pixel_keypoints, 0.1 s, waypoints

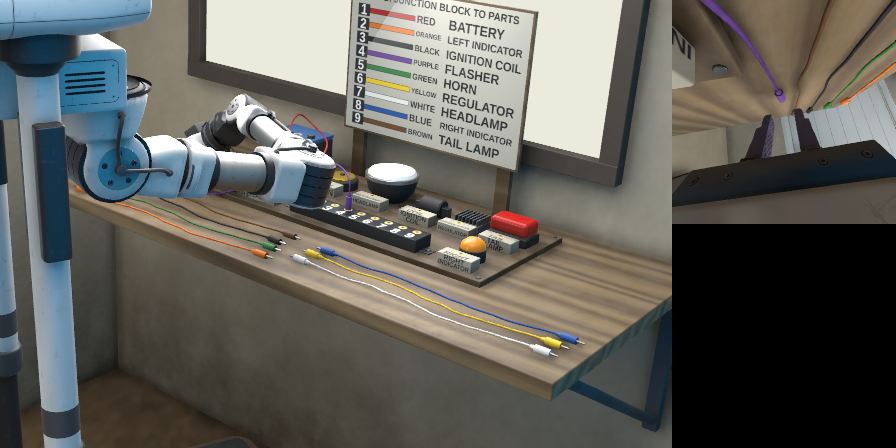R -329 -117 2160, -70 42 57, -50 28 -82, 29. Base. Camera 727, 5 -93 -36

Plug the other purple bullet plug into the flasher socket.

R377374500347412500333420500 B500500500
